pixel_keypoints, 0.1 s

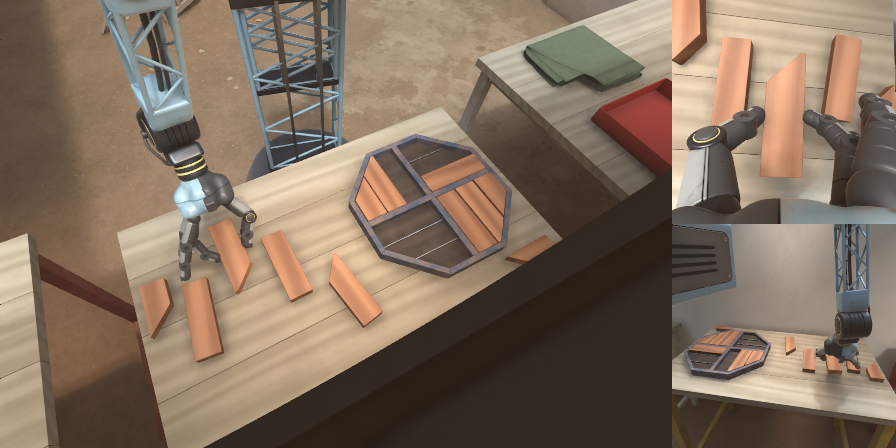R -237 51 775, 25 84 47, -87 41 -27, 49, tips 0 -37 175, 30 104 172, 0 35 177, -30 104 172. Base. Camera 1586, 1 -48 -88

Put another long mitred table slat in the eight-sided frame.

R370461496405524493382539498t500526492i500494503m500461486r500494503 B500500500
